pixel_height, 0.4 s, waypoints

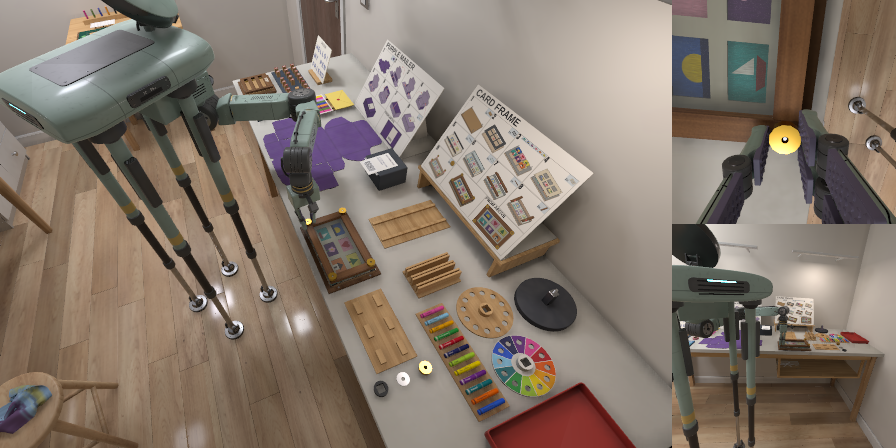R -126 861 727, 0 100 0, -89 0 -45, 23. Base. Camera 920, -3 77 63, 100 4 0

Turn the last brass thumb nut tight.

R307219060500514500494 B500500500
